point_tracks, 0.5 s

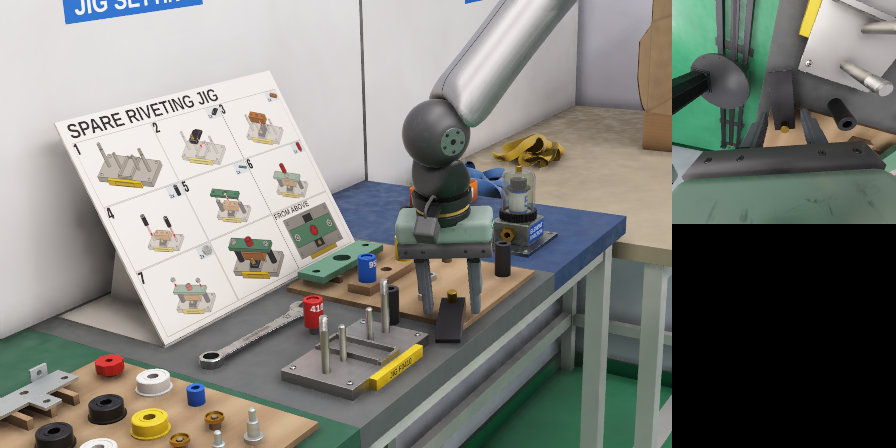R 143 96 1210, 13 89 44, -97 3 24, 47. Camera 495, -4 -95 -30
0: (442.6, 213.7, 1.157)
1: (478.1, 300.7, 1.202)
2: (423.7, 301.1, 1.218)

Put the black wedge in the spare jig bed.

0: (442.5, 214.3, 1.157)
1: (462.0, 301.4, 1.206)
2: (439.3, 301.6, 1.213)
